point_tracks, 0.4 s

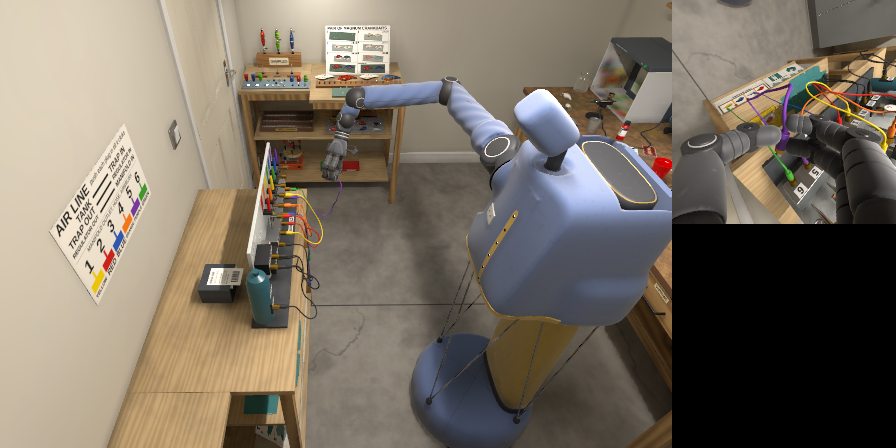R -23 -185 1811, -25 96 12, -33 4 -94, 4, tips 0 -15 157, 15 10 160, -15 12 160. Base. Camera 2076, 0 -73 -69
0: (336.5, 151.9, 1.796)
1: (330.5, 179.8, 1.822)
2: (328.6, 179.5, 1.800)
3: (0.000, -0.015, 0.157)
4: (0.015, 0.010, 0.160)
5: (-0.015, 0.012, 0.160)
base: (0.000, 0.000, 0.000)

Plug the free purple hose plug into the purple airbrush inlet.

0: (334.2, 148.6, 1.779)
1: (329.1, 176.7, 1.811)
2: (327.8, 176.8, 1.792)
3: (0.000, 0.001, 0.147)
4: (0.015, -0.005, 0.151)
5: (-0.015, -0.003, 0.151)
